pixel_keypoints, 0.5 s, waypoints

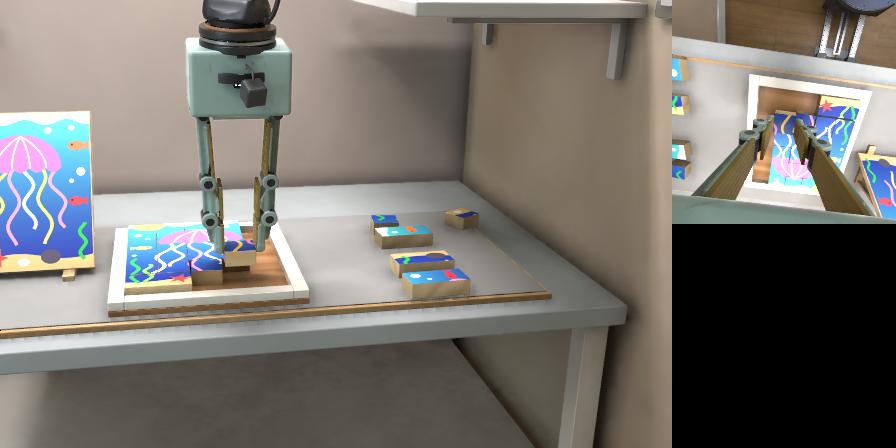R -125 9 1061, -4 91 41, -98 5 -21, 38. Base. Camera 1164, 2 -95 -31

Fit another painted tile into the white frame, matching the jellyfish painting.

R399391505419521504381524506 B500500500
